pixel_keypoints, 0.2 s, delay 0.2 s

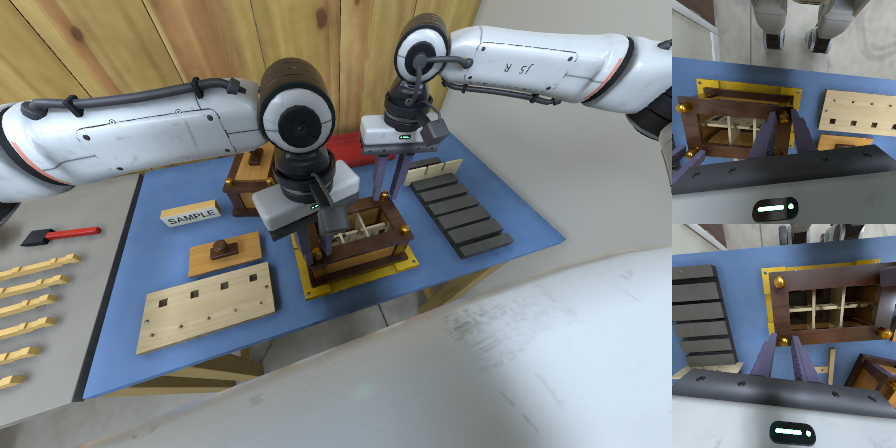R 108 -69 493, 0 59 81, -100 7 -5, 27. L -35 50 407, 0 59 80, -85 42 -31, 27. Base. Head -19 54. Camera 1339, 0 -59 -81

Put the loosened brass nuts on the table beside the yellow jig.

R559381501551456490544449512 L474477498475538522485542478 B500500500
